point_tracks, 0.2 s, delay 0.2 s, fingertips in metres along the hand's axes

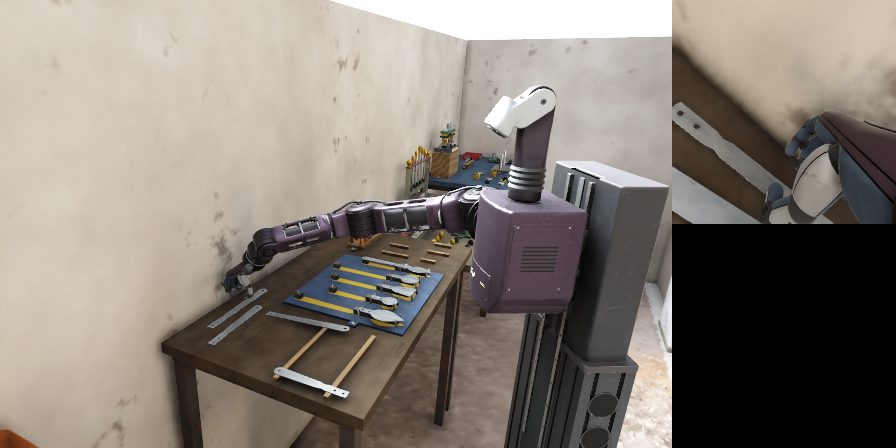R -276 206 1273, 0 95 32, -89 -15 42, 21, tips 14 16 90, 14 62 91, 5 37 62, -8 33 56, -18 33 50. Base. Camera 1462, 1 -95 -32
0: (234.4, 256.6, 1.234)
1: (243.1, 297.4, 1.264)
2: (231.5, 294.3, 1.281)
3 thumb: (0.014, 0.016, 0.090)
4 index: (0.014, 0.062, 0.091)
5 middle: (0.005, 0.037, 0.062)
6 ring: (-0.008, 0.033, 0.056)
7 little: (-0.018, 0.033, 0.050)
base: (0.000, 0.000, 0.000)

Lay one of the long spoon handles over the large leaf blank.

0: (234.4, 259.6, 1.238)
1: (242.9, 300.1, 1.268)
2: (231.4, 296.9, 1.285)
4 index: (0.014, 0.062, 0.092)
6 ring: (-0.008, 0.034, 0.055)
7 little: (-0.018, 0.032, 0.050)
